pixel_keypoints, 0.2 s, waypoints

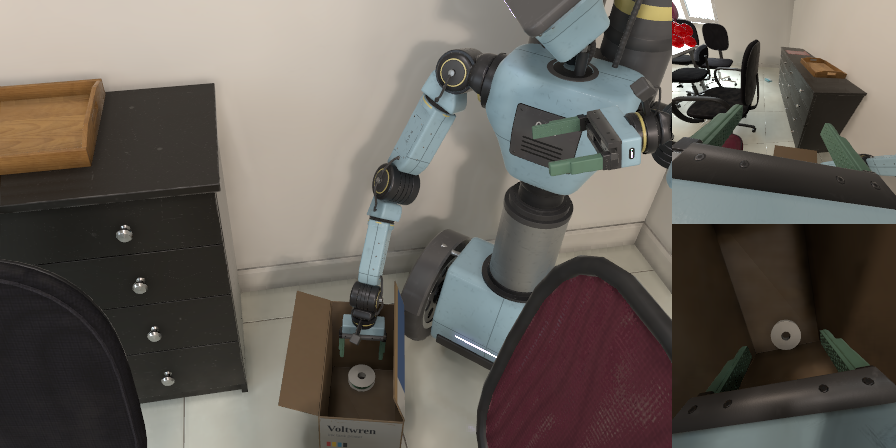R 71 357 1761, -3 82 57, -100 -6 4, 96. L 332 -118 995, -97 17 17, 4 -57 82, 110. Camera 1614, 0 -75 -66

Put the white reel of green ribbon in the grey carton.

R526632486544685485503680484 L789365500
